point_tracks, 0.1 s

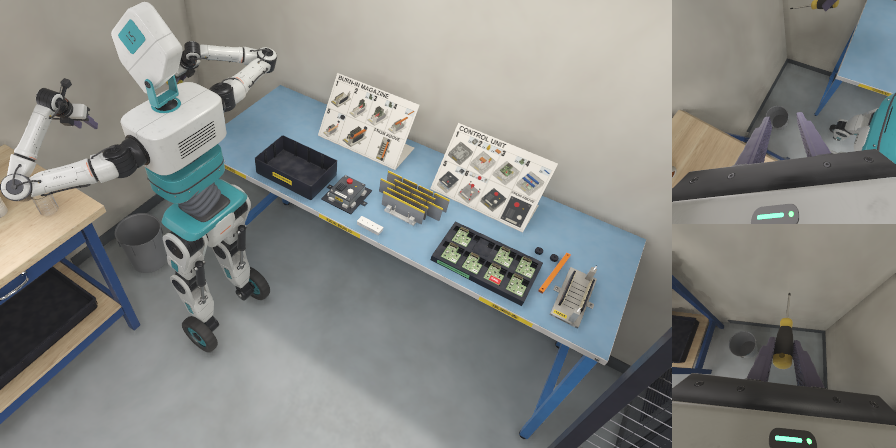R -714 -632 2255, -51 27 82, 58 -59 56, 32. L -932 -371 1883, -2 12 99, 100 4 2, 48. Base. Camera 1505, 4 -67 -74
0: (182.6, 67.8, 2.157)
1: (171.1, 84.4, 2.240)
2: (180.0, 79.3, 2.269)
10: (69.9, 113.0, 1.764)
11: (95.1, 124.3, 1.884)
12: (76.8, 123.4, 1.883)
base: (0.000, 0.000, 0.000)

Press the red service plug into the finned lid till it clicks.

0: (191.9, 64.8, 2.162)
1: (185.4, 77.9, 2.264)
2: (189.3, 76.4, 2.273)
10: (69.9, 113.0, 1.764)
11: (95.1, 124.3, 1.884)
12: (76.8, 123.5, 1.883)
